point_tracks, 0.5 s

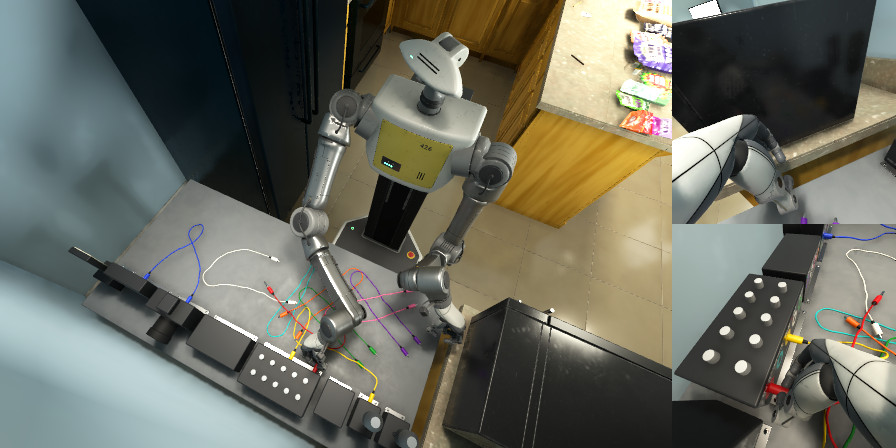R -61 476 1082, 18 90 39, -81 -9 58, 0, tips 18 42 121, 19 64 122, 7 49 68, -11 47 60. L 329 362 1028, -20 73 65, -89 -41 18, 10, tips 17 -32 122, 18 -70 124, 7 -47 80, -11 -43 71. Base. Camera 1229, 4 -47 -88
0: (309.3, 338.3, 1.035)
1: (319.1, 366.8, 1.076)
2: (314.5, 364.7, 1.088)
3: (0.018, 0.042, 0.121)
4: (0.019, 0.064, 0.122)
5: (0.007, 0.049, 0.068)
6: (-0.011, 0.047, 0.060)
10: (455.6, 316.8, 0.950)
11: (434.2, 335.1, 1.031)
12: (443.2, 339.5, 1.025)
13: (0.017, -0.032, 0.122)
14: (0.018, -0.070, 0.124)
15: (0.007, -0.047, 0.080)
16: (-0.011, -0.043, 0.071)
base: (0.000, 0.000, 0.000)

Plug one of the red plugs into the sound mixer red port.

0: (309.4, 337.0, 1.038)
1: (319.2, 365.6, 1.079)
2: (314.5, 363.5, 1.090)
3: (0.024, 0.079, 0.097)
4: (0.028, 0.027, 0.094)
5: (0.007, 0.049, 0.067)
10: (455.2, 317.5, 0.950)
11: (433.9, 335.7, 1.031)
12: (442.8, 340.1, 1.026)
13: (0.017, -0.033, 0.122)
14: (0.017, -0.070, 0.124)
base: (0.001, 0.000, 0.000)
